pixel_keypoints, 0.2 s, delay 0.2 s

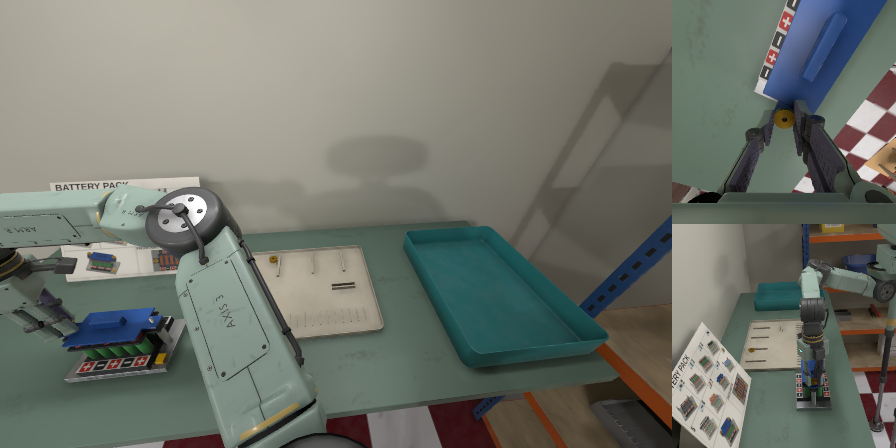R -558 200 465, 0 82 58, 52 50 -70, 24. Base. Camera 560, 0 -81 -58

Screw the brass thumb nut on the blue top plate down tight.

R178588501219639487234654515 B500500500
